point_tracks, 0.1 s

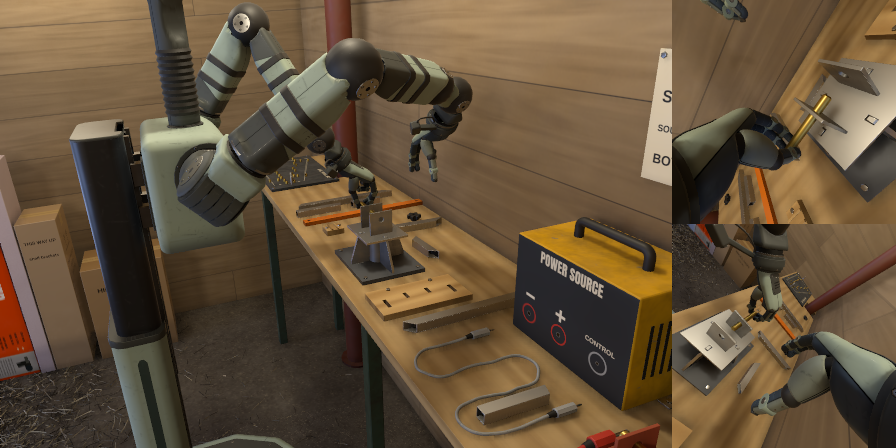R 194 -115 1178, 6 93 37, -33 -33 88, 77, tips 12 -5 104, 20 84 105, 5 84 105, -8 34 55. L 64 -50 1324, 3 89 46, -96 15 -23, 6, tips 14 -32 105, 19 -51 104, 3 -50 101, -8 -34 56. Base. Camera 572, -6 -93 -37
0: (423.0, 116.3, 1.134)
1: (434.0, 176.4, 1.135)
2: (412.9, 165.7, 1.221)
3: (0.012, -0.005, 0.104)
4: (0.020, 0.084, 0.105)
5: (0.005, 0.084, 0.105)
6: (-0.008, 0.034, 0.055)
10: (360.5, 156.8, 1.269)
11: (355.9, 203.4, 1.321)
12: (365.9, 201.9, 1.327)
13: (0.014, -0.032, 0.105)
14: (0.019, -0.051, 0.104)
15: (0.003, -0.050, 0.101)
16: (-0.008, -0.034, 0.056)
base: (0.000, 0.000, 0.000)

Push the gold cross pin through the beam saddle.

0: (422.9, 116.2, 1.134)
1: (434.0, 176.4, 1.135)
2: (412.8, 165.6, 1.221)
3: (0.012, -0.006, 0.104)
4: (0.020, 0.085, 0.105)
5: (0.005, 0.085, 0.105)
6: (-0.008, 0.034, 0.056)
10: (361.3, 157.1, 1.264)
11: (357.9, 203.7, 1.317)
12: (365.6, 202.5, 1.322)
13: (0.015, -0.049, 0.098)
14: (0.018, -0.044, 0.101)
15: (0.004, -0.042, 0.098)
